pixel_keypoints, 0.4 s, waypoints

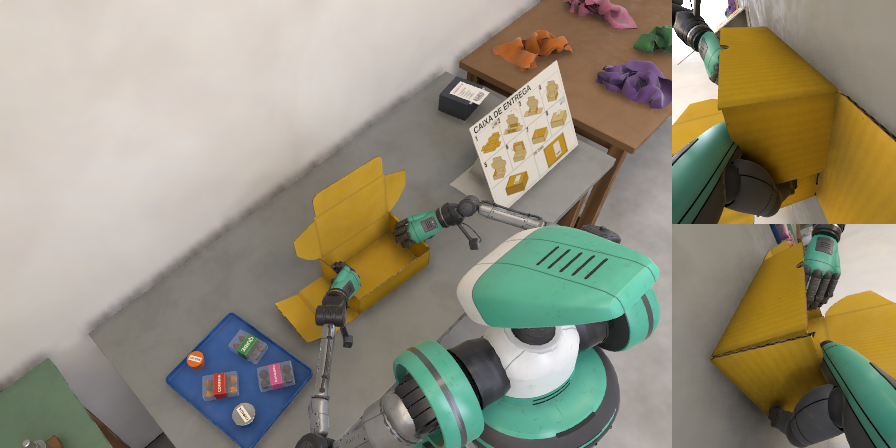R 204 48 1670, -38 26 89, -83 33 -45, 7, tips 16 35 123, 21 55 123, 4 59 123, -12 61 121, -27 65 109. L 0 154 1586, -41 -16 90, -83 47 -30, 0, tips 16 -42 122, 22 -55 125, 4 -54 124, -12 -53 123, -28 -53 110. Base. Camera 1378, -7 -62 -78

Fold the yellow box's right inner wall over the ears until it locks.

R591512511571526508567529510t504532485i499489495m500493498r500495499l499497499 L518600505496585504502581504t500478489i497519491m501505498r500500500l500500500 B500500500
